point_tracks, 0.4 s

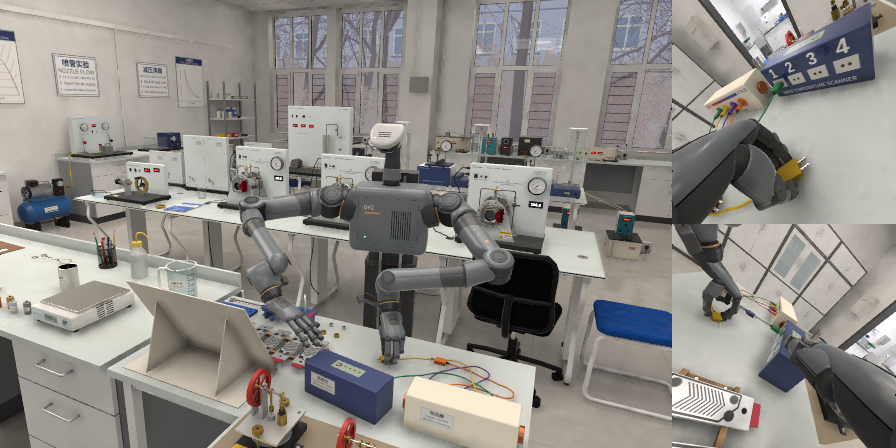R -120 343 1357, 11 98 15, 73 2 -69, 28, tips 58 103 74, 33 142 97, 6 153 101, -22 144 97. L 158 411 1433, -5 96 26, -20 -26 94, 24, tips 17 -27 124, 25 -67 125, 6 -68 124, -13 -40 67. Base. Camera 780, 2 -97 -26
0: (289.1, 300.5, 1.339)
1: (288.7, 338.0, 1.373)
2: (299.6, 341.2, 1.340)
3: (0.058, 0.103, 0.074)
4: (0.033, 0.142, 0.097)
5: (0.006, 0.153, 0.101)
6: (-0.022, 0.144, 0.097)
10: (389.2, 320.1, 1.402)
11: (383.9, 351.6, 1.453)
12: (388.2, 359.2, 1.412)
13: (0.017, -0.027, 0.124)
14: (0.025, -0.067, 0.125)
15: (0.006, -0.068, 0.124)
16: (-0.013, -0.040, 0.067)
base: (0.000, 0.000, 0.000)

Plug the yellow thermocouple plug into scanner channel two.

0: (297.7, 303.6, 1.329)
1: (297.3, 341.5, 1.362)
2: (308.0, 345.0, 1.328)
3: (0.058, 0.103, 0.075)
4: (0.033, 0.143, 0.097)
5: (0.006, 0.153, 0.102)
10: (390.8, 316.3, 1.402)
11: (386.3, 349.5, 1.445)
12: (388.8, 353.8, 1.421)
13: (0.020, -0.052, 0.115)
14: (0.024, -0.053, 0.121)
15: (0.006, -0.056, 0.121)
16: (-0.013, -0.040, 0.064)
